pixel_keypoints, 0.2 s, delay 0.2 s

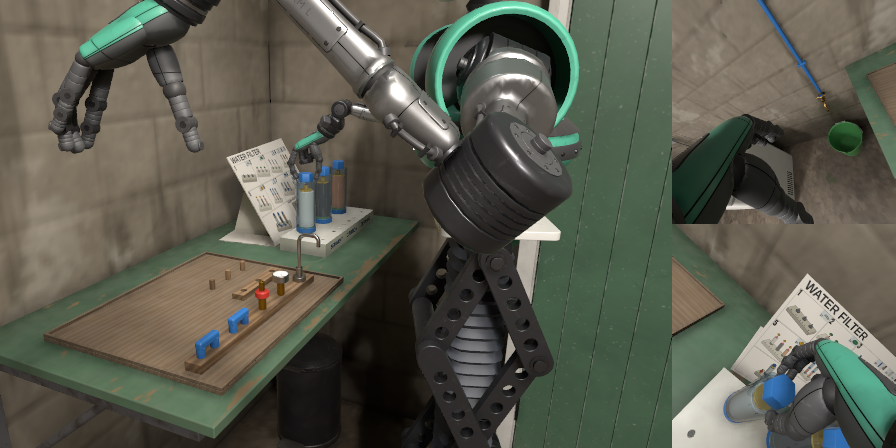R -88 -145 1538, -1 95 30, -96 -9 26, 46, tips 15 16 124, 24 77 125, 7 77 125, -10 40 63, -21 39 57. L -204 -87 534, -1 95 30, 100 3 -7, 96, tips 15 12 123, 21 -106 124, 4 -106 125, -13 -107 122, -28 -104 102. Base. Camera 542, 1 -95 -30

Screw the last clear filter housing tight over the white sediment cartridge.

R469365501478425515460428486t500505500i500495500m500495500r500500504l500500503 L288186500 B500500500
